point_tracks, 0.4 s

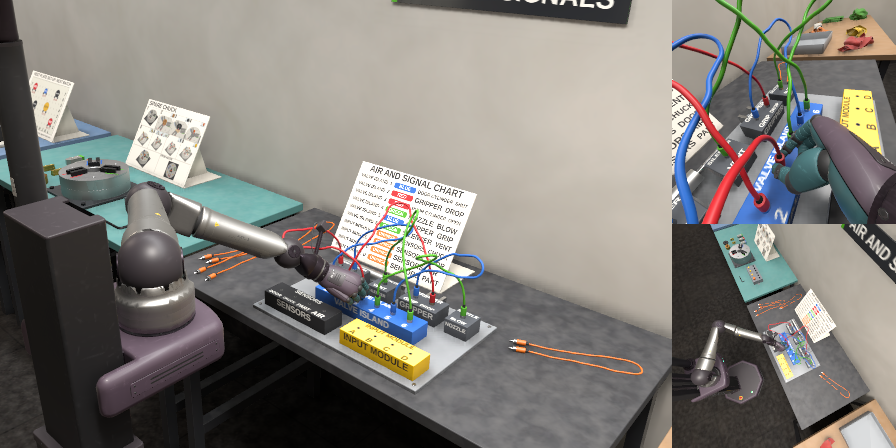R 66 175 1710, 40 43 81, 81 25 -53, 1, tips 17 36 123, 16 58 125, 7 45 63, -10 43 56, -22 42 51. Base. Camera 1726, 2 -92 -40
0: (342.4, 273.2, 1.613)
1: (357.1, 289.2, 1.716)
2: (363.8, 291.7, 1.705)
3: (0.017, 0.036, 0.123)
4: (0.016, 0.058, 0.125)
5: (0.007, 0.045, 0.063)
6: (-0.010, 0.043, 0.056)
7: (-0.022, 0.042, 0.051)
base: (0.000, 0.000, 0.000)

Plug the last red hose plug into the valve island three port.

0: (340.7, 278.7, 1.622)
1: (355.2, 294.6, 1.724)
2: (361.7, 297.0, 1.714)
3: (0.019, 0.067, 0.108)
4: (0.023, 0.026, 0.107)
5: (0.006, 0.045, 0.063)
7: (-0.021, 0.042, 0.051)
